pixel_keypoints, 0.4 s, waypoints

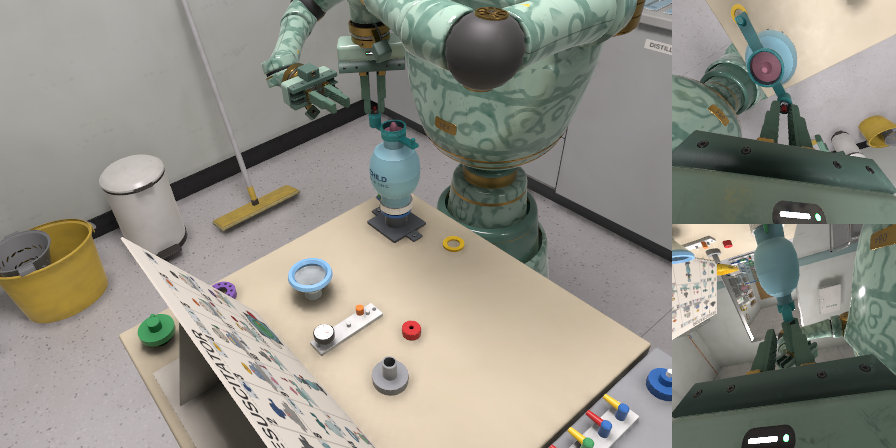R 3 -235 1080, 59 49 -65, 80 -44 40, 22. L 69 -213 990, 9 77 63, -99 3 11, 13. Base. Camera 712, -10 -77 -63

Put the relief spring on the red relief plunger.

R468290499 L533224500523322501550321499 B500500500
